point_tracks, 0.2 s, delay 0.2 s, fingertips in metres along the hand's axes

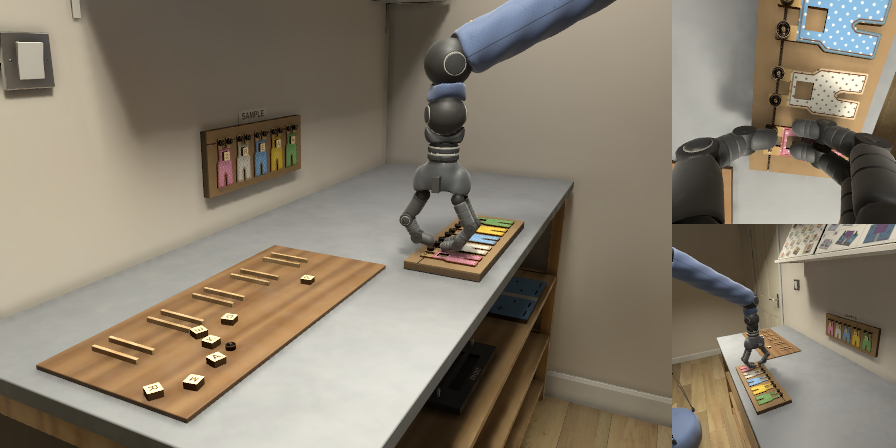R 205 46 1221, -1 96 28, 91 12 -39, 14, tips 0 -19 157, 15 18 160, -15 18 160. Base. Camera 418, 1 -96 -28
0: (440.4, 187.7, 1.187)
1: (428.8, 244.9, 1.227)
2: (445.6, 247.2, 1.214)
3 thumb: (0.000, -0.019, 0.157)
4 index: (0.015, 0.018, 0.160)
5 middle: (-0.015, 0.018, 0.160)
base: (0.000, 0.000, 0.000)

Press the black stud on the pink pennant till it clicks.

0: (440.8, 191.5, 1.189)
1: (429.2, 248.5, 1.230)
2: (446.5, 250.9, 1.216)
3 thumb: (0.000, -0.020, 0.160)
5 middle: (-0.015, 0.017, 0.160)
